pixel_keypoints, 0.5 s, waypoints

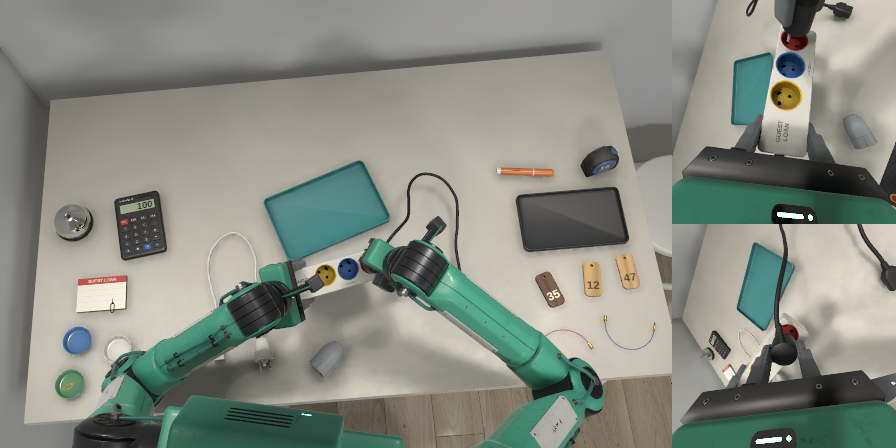R 74 73 1483, -28 1 96, 83 51 24, 36. L -62 111 1516, 35 -15 92, 24 97 7, 58. Camera 1613, -6 -38 -92

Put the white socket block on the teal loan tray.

R563561509536554511545561506 L440609500470612499463561500
